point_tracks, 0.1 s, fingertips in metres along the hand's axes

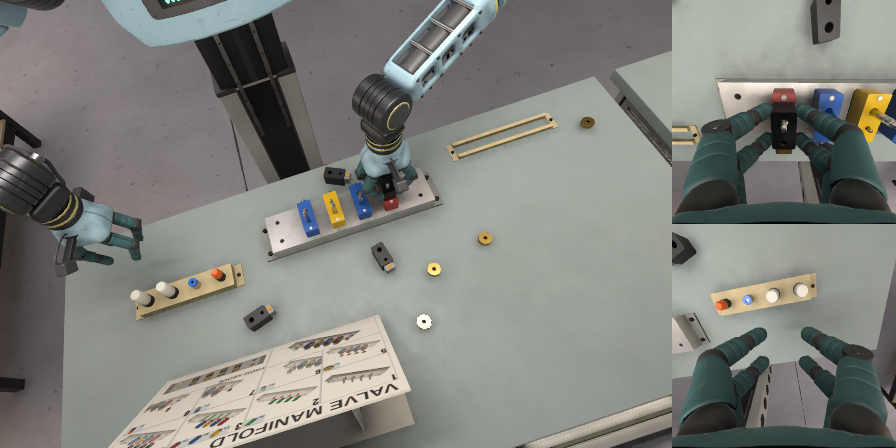R -379 43 702, 14 43 89, -98 17 7, 35, tips 18 -25 131, 19 25 131, -19 25 131, -19 -25 131. L 99 -77 775, 14 44 88, -95 31 0, 21, tips 19 18 130, 19 -19 130, -19 -19 130, -19 19 130. Base. Camera 763, -14 -43 -89
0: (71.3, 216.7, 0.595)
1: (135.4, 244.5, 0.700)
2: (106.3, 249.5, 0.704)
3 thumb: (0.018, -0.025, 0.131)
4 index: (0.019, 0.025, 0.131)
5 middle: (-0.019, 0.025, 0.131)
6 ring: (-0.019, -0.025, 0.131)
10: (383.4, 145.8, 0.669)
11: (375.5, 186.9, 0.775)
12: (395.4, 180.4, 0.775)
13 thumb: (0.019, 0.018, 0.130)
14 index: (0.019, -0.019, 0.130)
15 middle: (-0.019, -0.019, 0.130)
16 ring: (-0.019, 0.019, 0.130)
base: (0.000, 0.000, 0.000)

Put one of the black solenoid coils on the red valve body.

0: (71.4, 217.0, 0.595)
1: (135.4, 244.7, 0.700)
2: (106.4, 249.7, 0.704)
4 index: (0.019, 0.026, 0.131)
10: (383.2, 142.3, 0.659)
11: (374.2, 184.9, 0.765)
12: (396.5, 177.3, 0.765)
13 thumb: (0.019, 0.021, 0.130)
14 index: (0.019, -0.022, 0.131)
15 middle: (-0.019, -0.022, 0.130)
16 ring: (-0.019, 0.022, 0.130)
